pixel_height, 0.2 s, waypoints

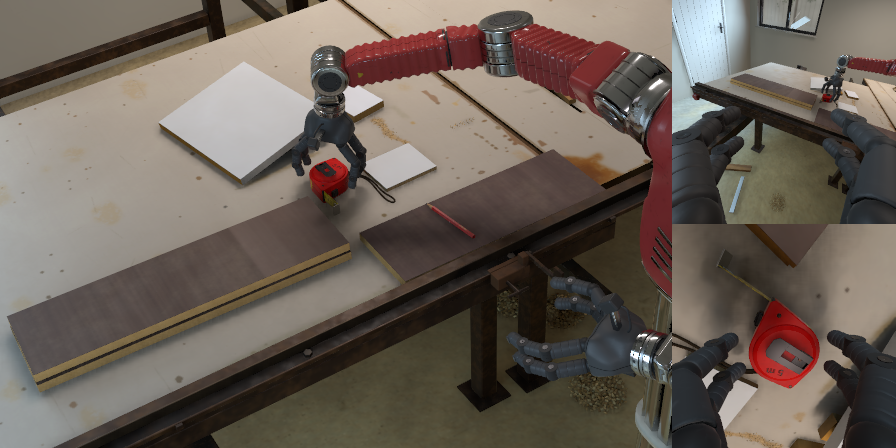R -130 1328 1775, -10 99 4, -93 -10 35, 92, tips 18 -55 147, 18 53 147, -18 53 147, -18 -52 146. L 183 1085 1079, -75 20 63, 62 -12 78, 94, tips 18 56 147, 18 -53 147, -18 -53 147, -18 53 147. Camera 1365, -6 64 77, 100 9 0

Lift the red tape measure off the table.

R328175025500500502487t500506500i500492500m500492500r500508500 L540320280500500500473t500489500i500518500m500518500r500482500
